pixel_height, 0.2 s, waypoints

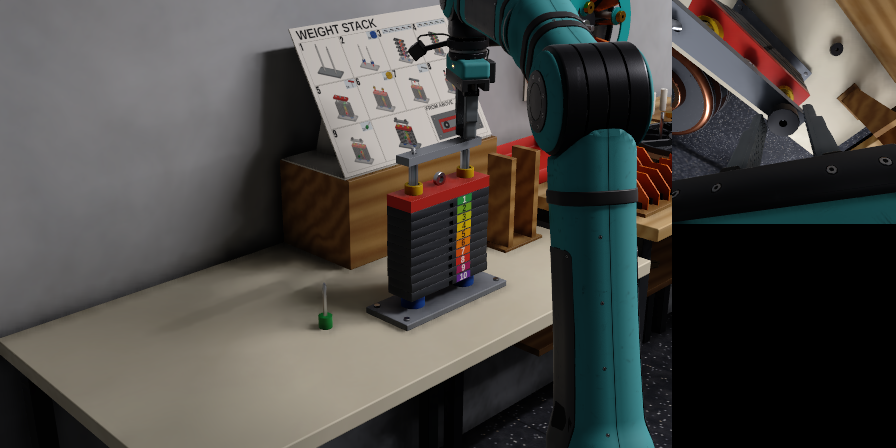R 211 416 1555, 0 100 -1, -13 1 99, 42. Camera 719, -1 35 94, 100 3 0

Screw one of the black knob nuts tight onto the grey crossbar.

R465126304501431500500
